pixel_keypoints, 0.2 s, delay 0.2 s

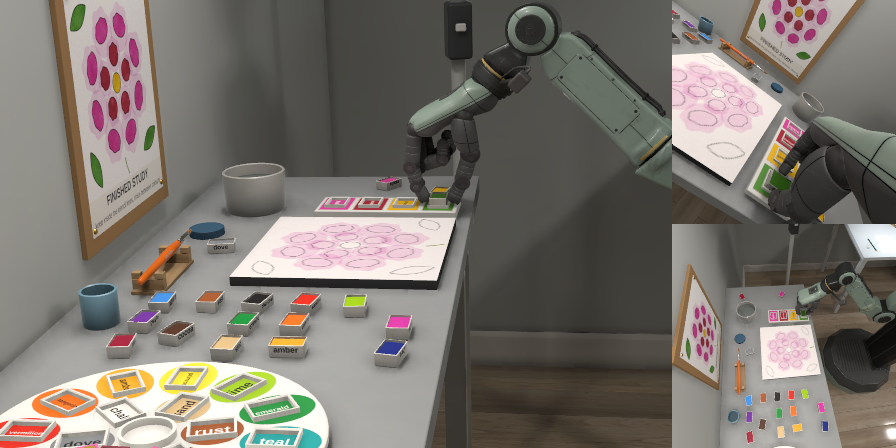R 148 -47 1479, 1 96 29, -98 -5 21, 12, tips 19 34 149, 21 78 150, 8 54 76, -13 51 68. Camera 425, -5 -96 -29

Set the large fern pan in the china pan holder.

R603313498615438498587437499t500492500i499506500m500499505r500499505
